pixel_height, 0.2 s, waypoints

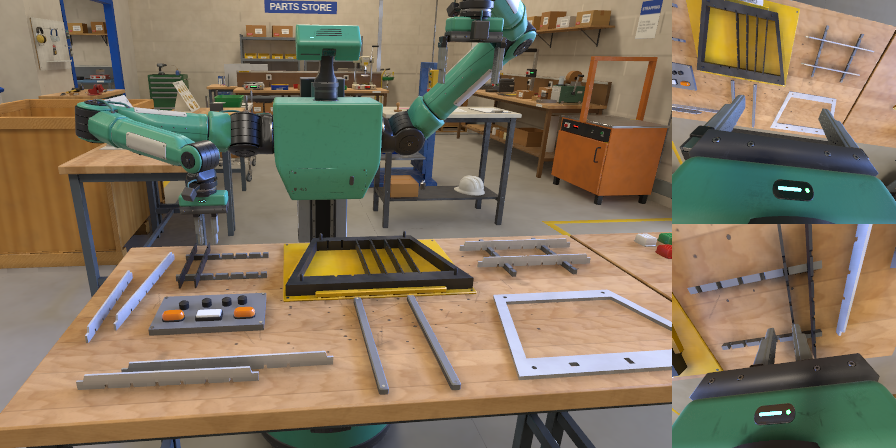R -317 438 1086, 1 100 0, -99 1 -11, 24. L 291 44 1067, 0 100 0, 99 0 11, 110. Base. Camera 509, 0 34 94, 100 -1 0

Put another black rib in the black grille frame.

R201244056500500501500 L468077465 B500501500
